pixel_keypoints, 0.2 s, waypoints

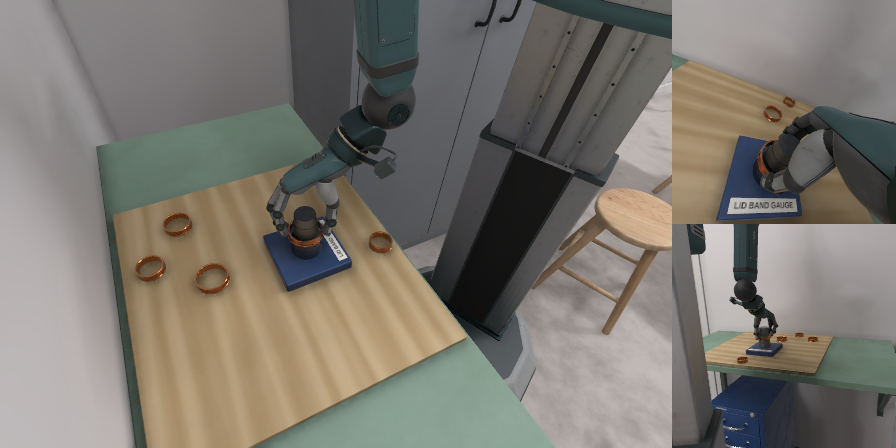R -51 6 643, -6 83 55, -100 -3 -6, 53, tips 15 12 124, 21 80 126, 4 80 125. Base. Camera 560, 2 -68 -73

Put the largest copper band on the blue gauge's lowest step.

R469416520486513517451513519t500505500i500497500m500498500 B500500500
